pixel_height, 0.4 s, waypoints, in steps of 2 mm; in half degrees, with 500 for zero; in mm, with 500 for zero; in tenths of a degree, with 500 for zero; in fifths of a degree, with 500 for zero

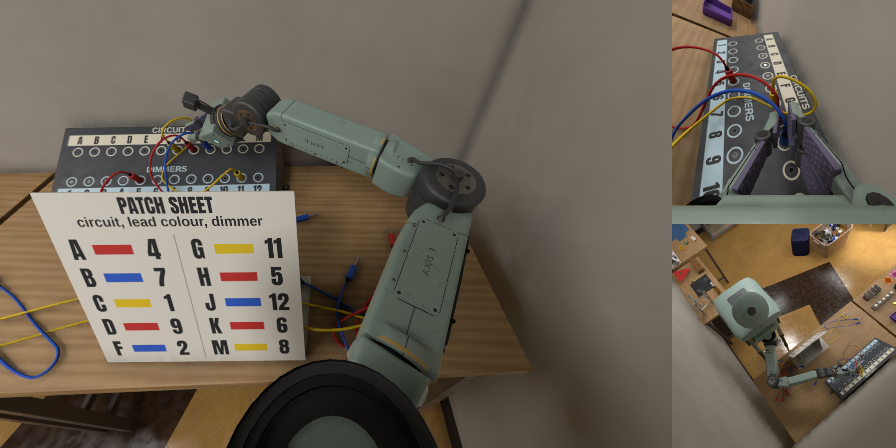R -340 308 587, -80 41 43, 21 -48 85, 10. Base. Head -2 47. Camera 1313, 0 73 68, 100 0 0

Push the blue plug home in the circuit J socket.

R200138493500500500501 B500500500
